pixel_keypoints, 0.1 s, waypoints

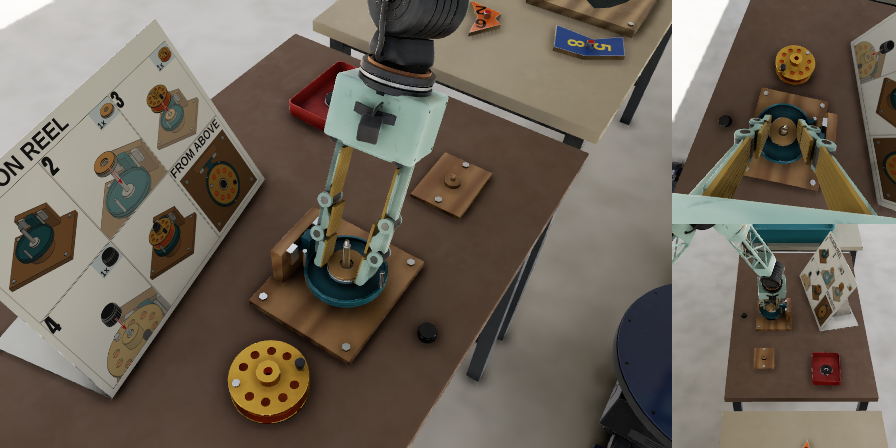R 14 43 856, -23 87 44, -87 -39 31, 50. Camera 760, 1 -65 -76

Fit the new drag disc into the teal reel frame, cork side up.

R532427502536565500484529504
